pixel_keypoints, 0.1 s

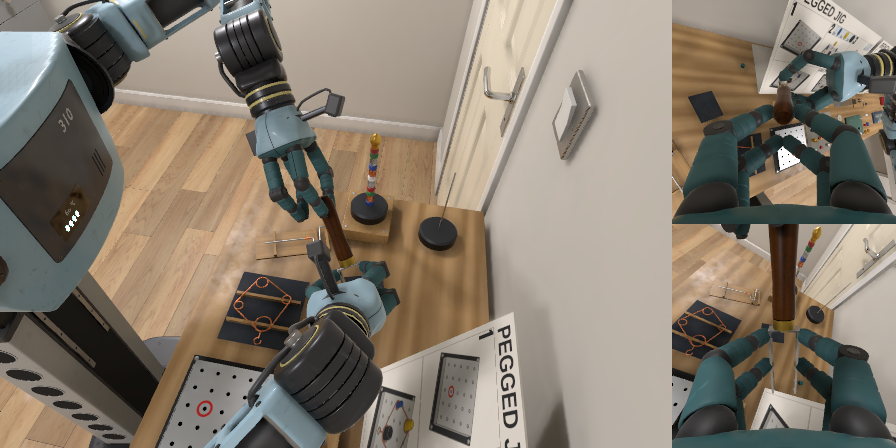R 25 81 557, 14 -19 97, 92 -33 -20, 24, tips 19 -20 130, 19 20 130, -19 20 130, -19 -20 130. L -32 -20 556, 35 93 14, -30 25 -92, 16, tips 19 16 131, 19 -17 130, -19 -8 128, -19 5 127. Base. Camera 699, 1 -65 -76

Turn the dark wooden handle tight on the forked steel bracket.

R506646499507594497528584502t500527488i499459475m499459474r499541474 L447345514474477534486468495t499495499i500508498m500498501r500502501 B500500500
